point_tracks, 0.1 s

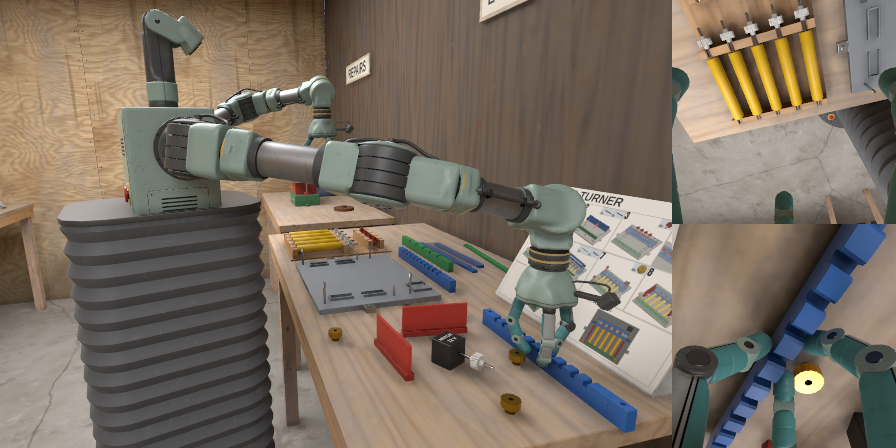R 348 215 706, 2 98 21, -98 6 -21, 29, tips 0 -20 148, 20 12 148, -20 12 148. L -42 -196 1381, 2 98 21, 48 17 -86, 142, tips 0 82 147, 71 -41 147, -71 -41 147. Base. Camera 387, -2 -98 -21
0: (545.5, 282.4, 0.681)
1: (551.8, 347.5, 0.711)
2: (526.9, 351.2, 0.700)
3: (0.000, -0.020, 0.148)
4: (0.020, 0.012, 0.148)
5: (-0.020, 0.012, 0.148)
10: (321.3, 127.0, 1.357)
11: (334.0, 165.3, 1.312)
12: (311.8, 162.9, 1.451)
13: (0.000, 0.082, 0.147)
14: (0.071, -0.041, 0.147)
15: (-0.071, -0.041, 0.147)
base: (0.000, 0.000, 0.000)

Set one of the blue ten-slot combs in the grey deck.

0: (545.6, 282.3, 0.681)
1: (546.9, 348.2, 0.709)
2: (532.2, 350.4, 0.702)
3: (0.000, -0.008, 0.145)
4: (0.014, 0.007, 0.146)
5: (-0.013, 0.007, 0.146)
10: (321.3, 127.0, 1.356)
11: (334.0, 165.2, 1.312)
12: (311.8, 162.9, 1.451)
